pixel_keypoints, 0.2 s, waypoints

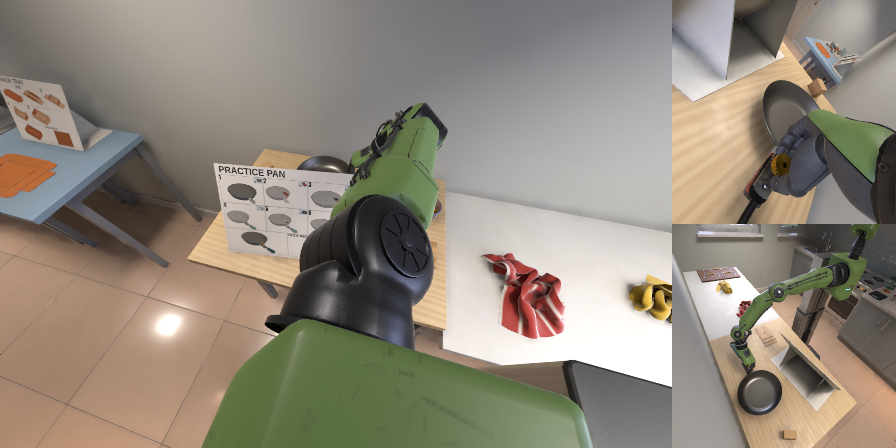R 101 -194 893, 9 41 91, -100 0 9, 27, tips 14 24 124, 24 67 126, 6 67 125, -10 40 66. Base. Head -74 56. Camera 700, 0 -56 -83

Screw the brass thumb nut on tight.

R524388515528427498520424504t501505499i499497499m500499499r500500500 B500500500
